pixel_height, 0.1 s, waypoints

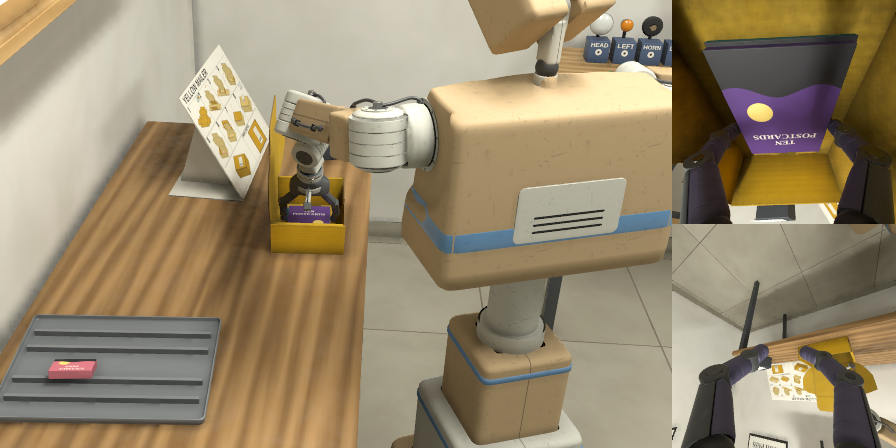R 459 843 1784, -53 77 37, -58 0 -82, 36, tips 0 -26 146, 0 26 147. L -32 1022 1857, -1 93 37, -100 -1 0, 101, tips 0 59 146, 0 -58 147. Base. Camera 1048, 2 49 87, 100 -3 0

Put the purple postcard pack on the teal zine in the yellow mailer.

R529167205499500500501t500500500i500500500 L308215026500500500510t500506500i500495500 B500500500
